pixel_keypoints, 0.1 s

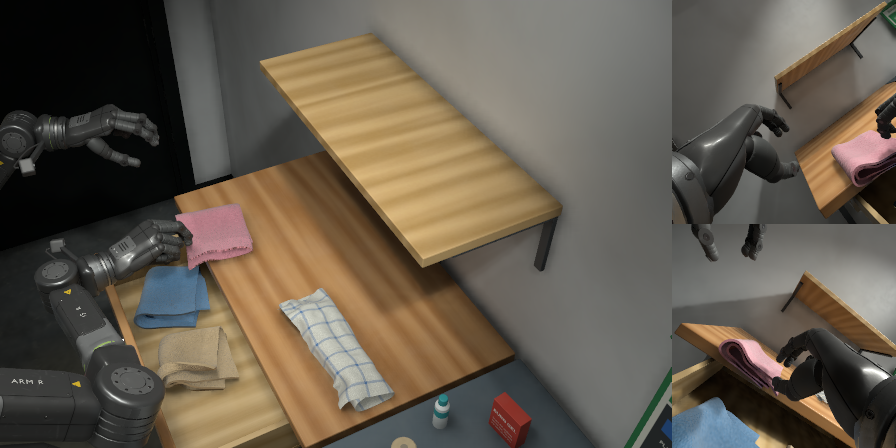R -288 43 1355, 62 17 76, 52 -82 -24, 22, tips 15 28 124, 23 66 125, 6 66 125, -10 40 66, -22 39 60. L -364 -140 1395, 76 41 50, -63 62 46, 50, tips 15 -15 124, 24 -79 125, 6 -80 126, -10 -40 67, -21 -39 59. Base. Camera 1771, -1 -73 -68

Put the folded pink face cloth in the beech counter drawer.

R288520497337547497347522498t500500500i500500500m500500500r500500500l501500499 L248343500298406500317369500t500500500i500500500m500500500l500500500
